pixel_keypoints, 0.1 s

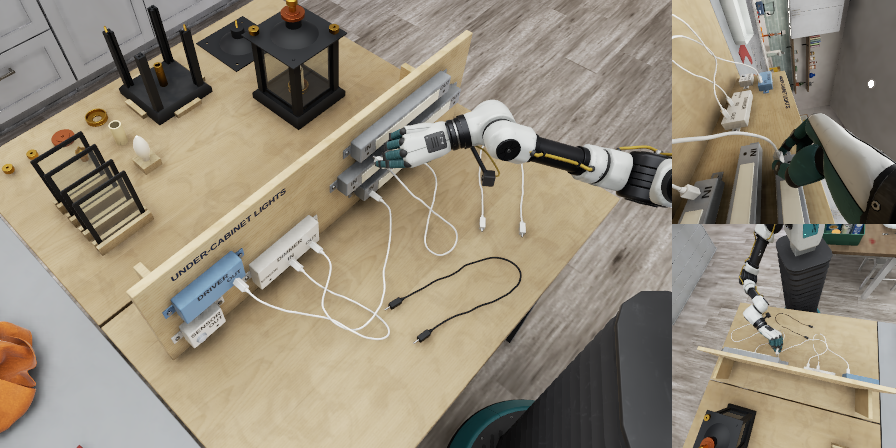R 97 -126 1121, -71 10 69, -64 31 -70, 2, tips 17 34 124, 16 57 125, 7 45 63, -10 43 56, -22 42 50. Base. Camera 1058, 0 -57 -82

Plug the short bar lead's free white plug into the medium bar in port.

R595387503548404499543406503t500510497i502489496m500500500r500500500l500500500 B500500500
